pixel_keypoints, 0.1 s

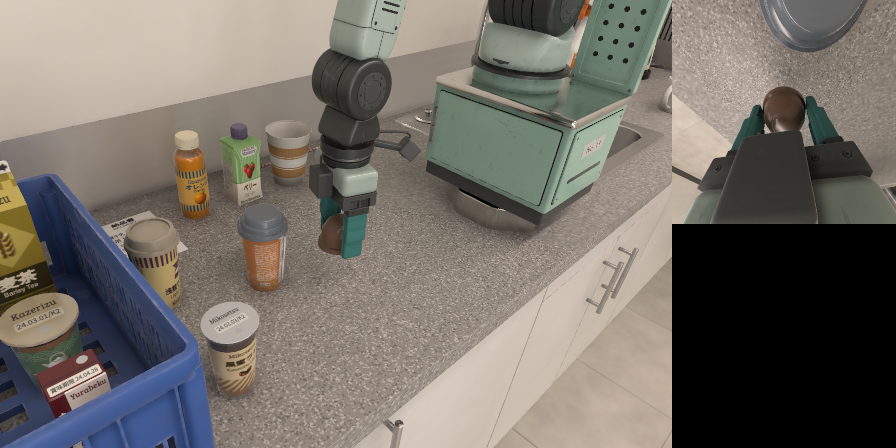R 7 16 711, -5 83 55, -42 -52 74, 60. Camera 492, 5 -83 -56

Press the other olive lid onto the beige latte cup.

R505357441513500447488460446
